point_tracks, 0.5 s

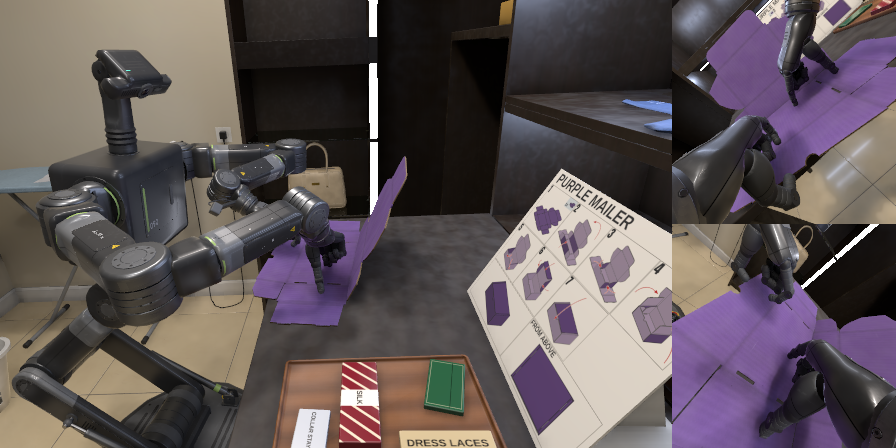R -24 115 950, 18 92 35, 13 -37 92, 72, tips 15 -12 123, 14 106 123, 6 43 75, -10 40 66, -21 39 60. L -133 67 1080, 29 90 33, -93 20 30, 30, tips 16 -15 108, 16 -77 108, 6 -44 75, -10 -41 66, -21 -39 60. Base. Camera 484, -4 -92 -39
0: (313.9, 225.3, 0.908)
1: (321.0, 284.2, 0.907)
2: (327.4, 264.4, 0.992)
3: (0.015, -0.012, 0.123)
4: (0.014, 0.106, 0.123)
5: (0.006, 0.043, 0.075)
6: (-0.010, 0.040, 0.066)
7: (-0.021, 0.039, 0.060)
10: (267.2, 206.5, 1.041)
11: (274.6, 250.6, 1.088)
12: (292.1, 247.1, 1.073)
13: (0.016, -0.015, 0.108)
14: (0.016, -0.077, 0.108)
15: (0.006, -0.044, 0.075)
16: (-0.010, -0.041, 0.066)
17: (-0.021, -0.039, 0.060)
base: (0.000, 0.000, 0.000)

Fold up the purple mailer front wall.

0: (314.2, 229.1, 0.915)
1: (321.1, 286.0, 0.918)
2: (326.2, 270.8, 0.988)
3: (0.014, -0.010, 0.123)
4: (0.019, 0.091, 0.127)
10: (264.2, 196.4, 1.035)
11: (280.3, 240.3, 1.074)
12: (295.1, 234.2, 1.059)
13: (0.016, -0.019, 0.106)
14: (0.016, -0.076, 0.107)
15: (0.006, -0.044, 0.074)
16: (-0.010, -0.040, 0.067)
